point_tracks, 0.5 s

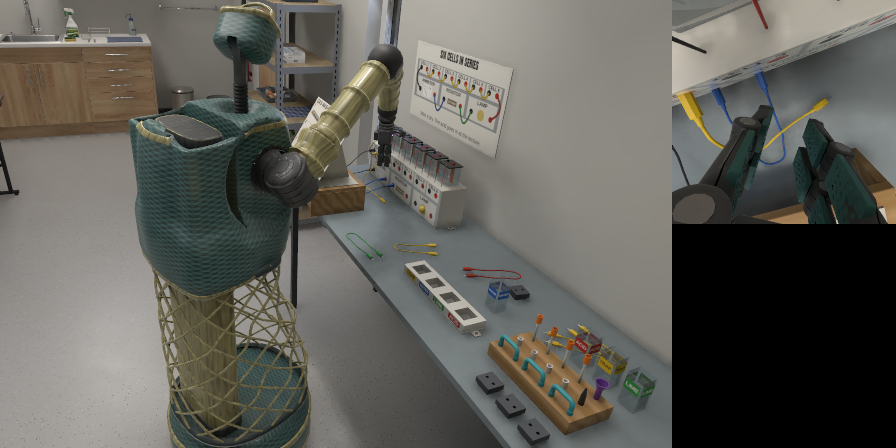R 211 -278 2242, -2 88 47, -24 45 -86, 32. Base. Camera 957, 5 -88 -46
0: (384.9, 133.2, 2.187)
1: (384.1, 157.6, 2.265)
2: (382.2, 161.7, 2.220)
base: (0.000, 0.000, 0.000)

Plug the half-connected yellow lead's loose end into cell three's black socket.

0: (386.2, 146.6, 2.163)
1: (388.1, 172.0, 2.231)
2: (379.6, 174.5, 2.200)
